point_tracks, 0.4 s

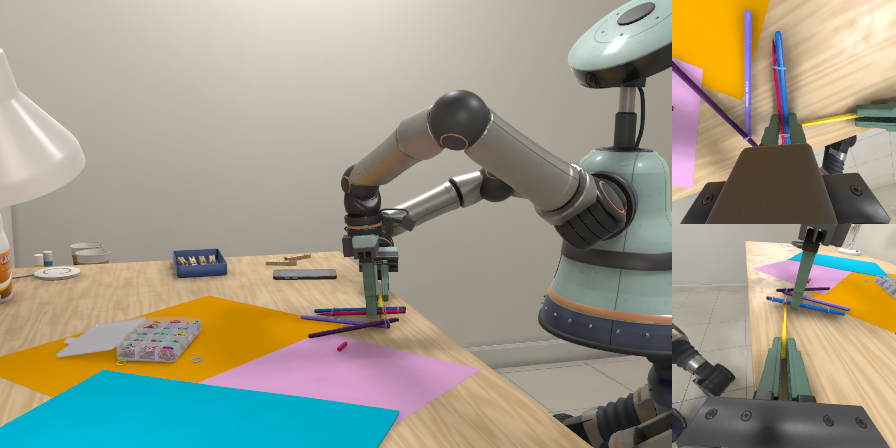R 87 139 1541, -1 55 -83, -100 1 2, 8. L 65 151 1425, 9 98 16, 13 -17 98, 13. Camera 417, 0 -98 -17
0: (377.4, 257.7, 1.641)
1: (386.4, 293.6, 1.541)
2: (372.3, 293.7, 1.541)
10: (365.0, 241.3, 1.406)
11: (371.6, 303.5, 1.441)
12: (370.1, 308.5, 1.409)

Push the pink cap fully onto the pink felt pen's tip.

0: (377.6, 256.9, 1.640)
1: (384.9, 292.8, 1.539)
2: (374.5, 292.8, 1.540)
10: (365.3, 237.9, 1.419)
11: (371.5, 300.5, 1.449)
12: (370.6, 303.5, 1.429)
